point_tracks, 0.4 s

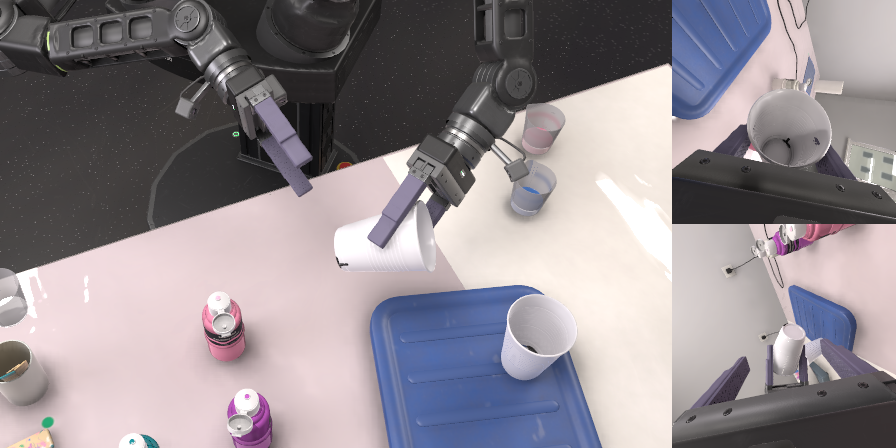R -48 -70 977, 56 80 -20, -3 26 96, 110. L 72 29 951, -57 82 -4, -38 -31 -87, 77. Camera 1753, 4 -58 -81
0: (251.4, 102.5, 1.002)
1: (298.5, 153.7, 0.915)
2: (300.6, 186.0, 1.040)
10: (442.5, 170.0, 0.955)
11: (377.9, 233.8, 0.908)
12: (401.6, 254.9, 0.993)

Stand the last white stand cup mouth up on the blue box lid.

0: (250.8, 100.4, 1.002)
1: (297.9, 151.6, 0.916)
2: (299.9, 183.9, 1.041)
10: (452.3, 172.4, 0.941)
11: (387.6, 244.4, 0.912)
12: (429.2, 263.7, 0.981)
